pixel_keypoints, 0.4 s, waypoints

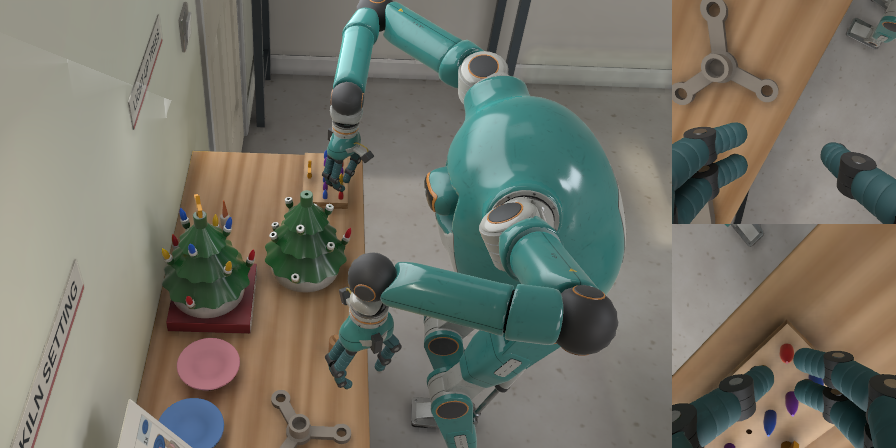R 15 -102 1830, -4 71 70, -66 51 -55, 12, tips 0 -15 145, 12 14 147, -12 14 147. L 44 245 1297, -4 71 70, 92 -26 31, 48, tips 0 33 146, 12 -32 147, -12 -32 147. Base. Camera 1282, 4 -71 -70

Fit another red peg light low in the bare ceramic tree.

R508393514511444514500456512t500500500i500500500m500500500 L530650500t500500500i500500500m500500500
